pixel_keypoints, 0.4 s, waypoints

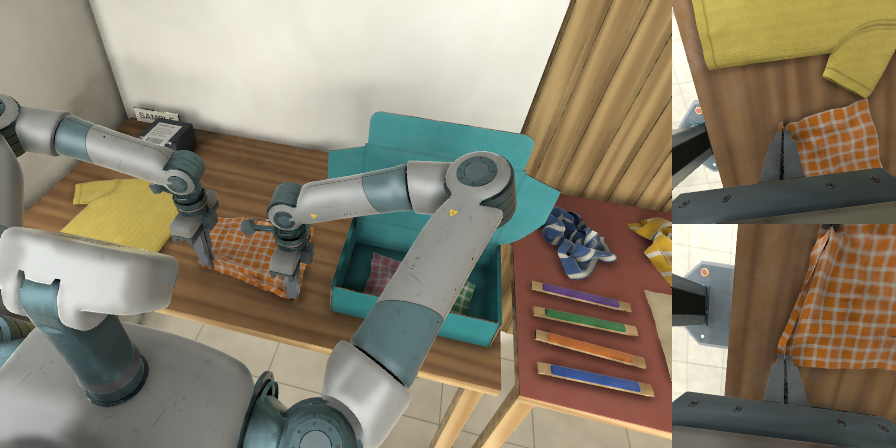R -96 151 1008, -4 71 70, 24 -68 70, 2. L -309 83 1067, -3 71 70, 25 -67 70, 2. Base. Camera 840, 3 -71 -70

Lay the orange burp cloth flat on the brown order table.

R455550506456605508458598503 L361498501372547499370554504 B500500500
